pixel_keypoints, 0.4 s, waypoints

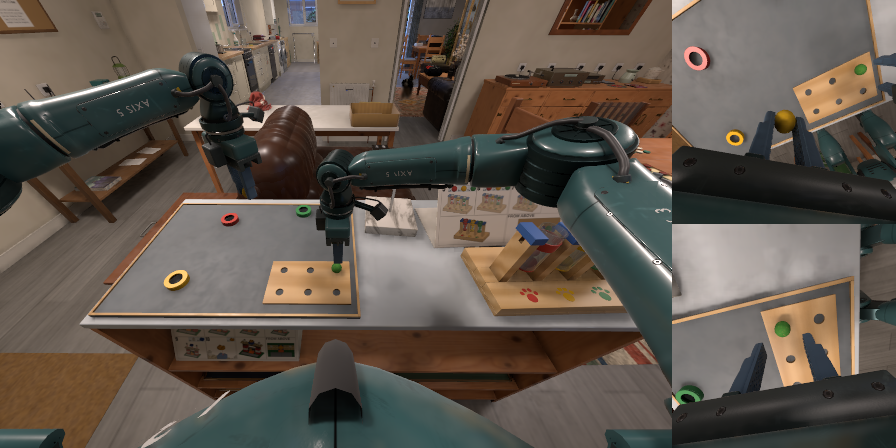R 5 61 536, 1 74 67, -1 67 -74, 46. L -195 -73 487, 2 73 68, 77 42 -48, 23. Base. Camera 1348, 0 -74 -67

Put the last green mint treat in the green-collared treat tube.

R498481508499523507498555508 L391366499413451511408446488 B500500500
